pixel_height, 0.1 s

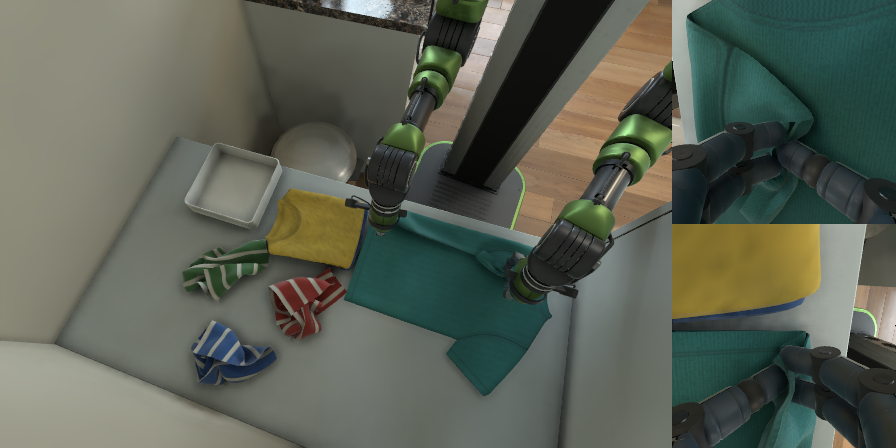R 75 800 343, 6 94 33, 17 -34 93, 0, tips 0 -5 141, 12 6 144, -12 7 143. L 354 797 191, 14 93 34, -37 37 -85, 0, tips 0 5 141, 12 -8 144, -12 -7 144. Base. Camera 831, -5 93 37, 100 5 0

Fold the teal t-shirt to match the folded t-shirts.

R382214031500500500501t500518490i500484492m500485493 L510273032500500500500t500481489i500517491m500516492
